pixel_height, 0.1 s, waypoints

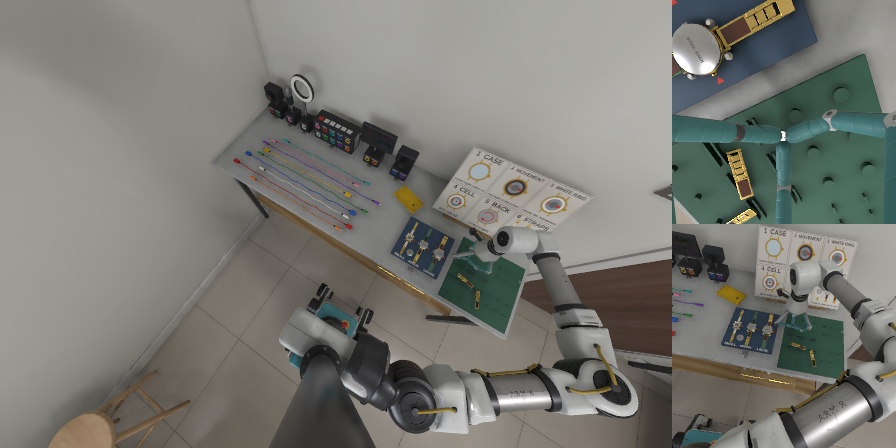R 532 938 201, 0 100 0, 100 0 3, 5, tips 0 -9 166, 7 4 167, -8 4 167. Base. Camera 953, -1 93 36, 100 1 0

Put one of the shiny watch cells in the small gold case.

R446252019500497500495t500509494i490493494m511494493 B500500500
